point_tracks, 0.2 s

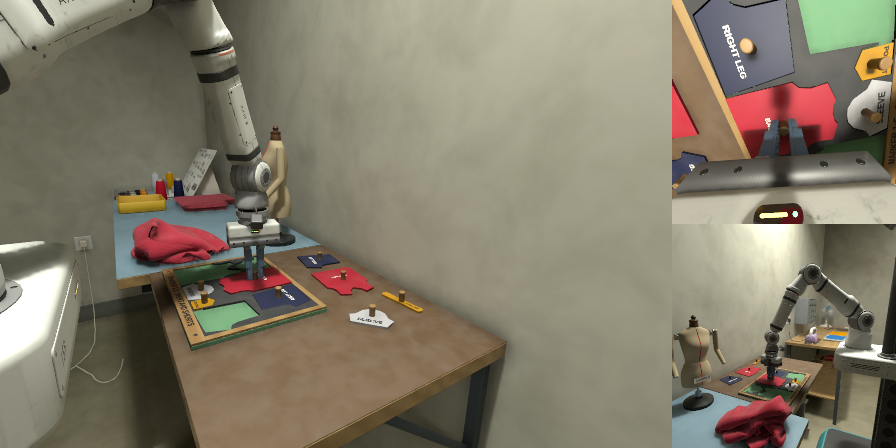R -188 114 785, -2 97 24, -91 8 -40, 12. Base. Camera 336, 2 -97 -24
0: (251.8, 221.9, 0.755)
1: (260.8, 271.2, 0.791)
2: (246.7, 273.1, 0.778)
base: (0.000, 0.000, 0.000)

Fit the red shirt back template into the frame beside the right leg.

0: (251.5, 223.3, 0.756)
1: (257.9, 272.8, 0.790)
2: (249.1, 274.1, 0.782)
